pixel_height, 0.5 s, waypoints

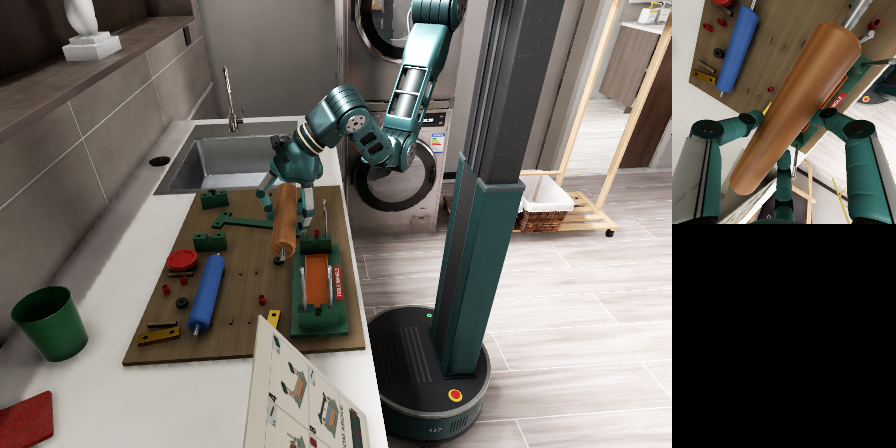R -101 443 690, -20 98 -2, 98 20 7, 58, tips 0 -36 153, 33 19 153, -33 19 153. Base. Camera 672, -1 56 83, 100 2 0

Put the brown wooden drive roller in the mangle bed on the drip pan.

R318246133498500497485t500517495i494496498m506496498 B500500500
